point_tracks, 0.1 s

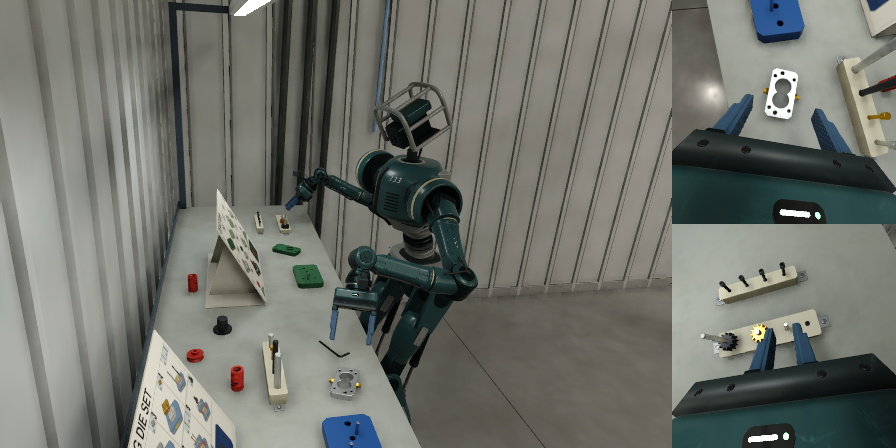R -219 -81 2298, -72 68 13, -17 -36 92, 25. L 37 289 1264, -15 94 -30, -98 -10 18, 82. Base. Camera 817, 6 -94 -35
0: (305.8, 187.4, 2.282)
1: (287.8, 207.1, 2.278)
2: (287.0, 203.9, 2.319)
10: (356.2, 290.3, 1.300)
11: (329.9, 333.9, 1.273)
12: (369.5, 339.7, 1.255)
base: (0.000, 0.000, 0.000)

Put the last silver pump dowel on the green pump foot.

0: (303.7, 191.0, 2.287)
1: (285.7, 210.6, 2.283)
2: (284.9, 207.4, 2.324)
10: (356.2, 290.2, 1.300)
11: (329.9, 333.8, 1.273)
12: (369.4, 339.6, 1.255)
